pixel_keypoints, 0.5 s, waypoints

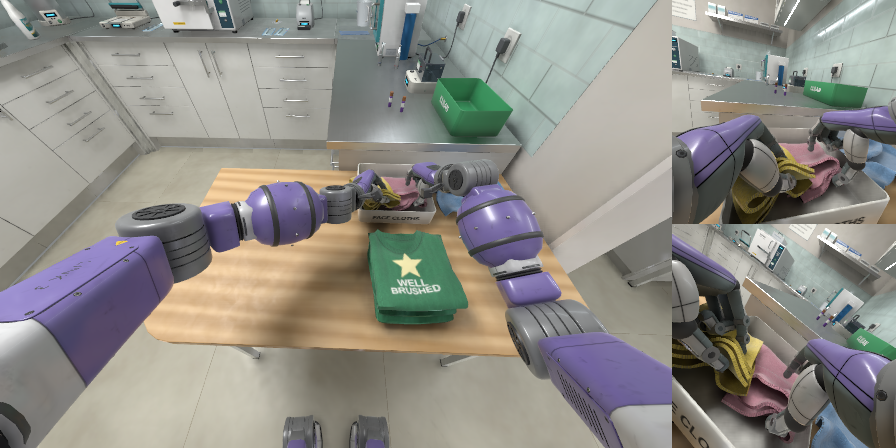R 228 -95 667, -4 45 89, -20 -88 43, 39, tips 15 10 125, 15 84 125, 7 43 74, -10 40 66. L 140 -84 639, 69 29 66, 4 90 -44, 7, tips 15 -31 125, 15 -63 126, 7 -44 69, -10 -39 63. Base. Head 0 52. Camera 1310, 0 -62 -78

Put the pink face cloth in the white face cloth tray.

R592410500579465497572437503t500499500i500500500m500500500r500500499 L521425504548461500546444508t500508500i500493500m500500504r500500502
